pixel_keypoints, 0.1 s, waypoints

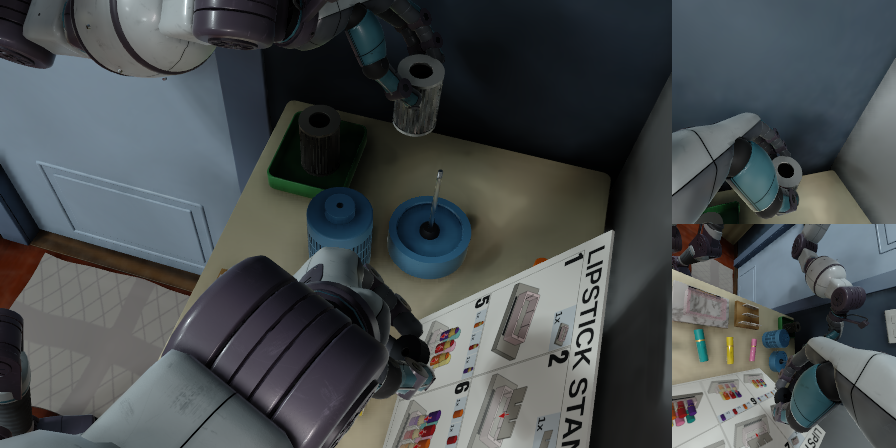R 54 104 573, 62 43 66, -33 -63 71, 20, tips 21 38 153, 34 78 154, 9 79 154. L 97 -180 854, 64 60 48, -33 78 -53, 49, tips 22 -22 153, 33 -91 155, 9 -92 154. Base. Camera 785, 0 -57 -82

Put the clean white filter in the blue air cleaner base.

R471610500573707509561671491t501514496i499491498m500494498 L528131381587281388603233382t501485498i499508499m500508498 B500500500
